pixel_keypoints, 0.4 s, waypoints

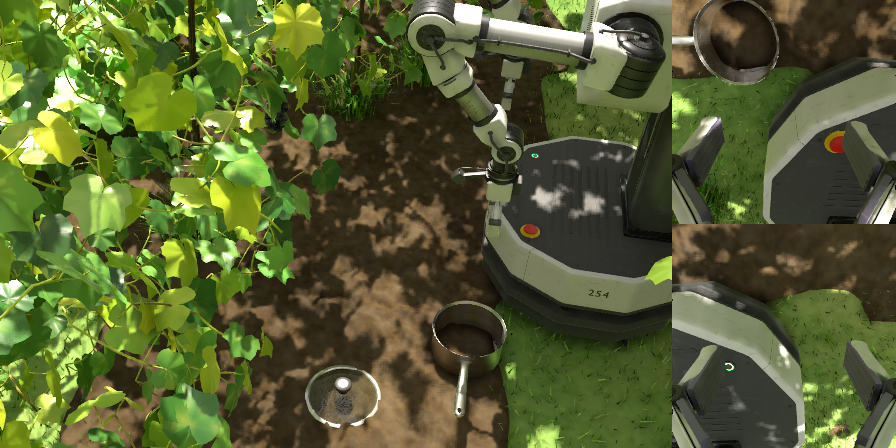R 468 -342 2215, 0 74 67, 26 -65 72, 96. L 358 -9 1851, 0 73 68, 18 -67 72, 96. Camera 1603, 0 -74 -67

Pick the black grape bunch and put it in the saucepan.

R673275514665349513669315513 L660455516654489515652539516
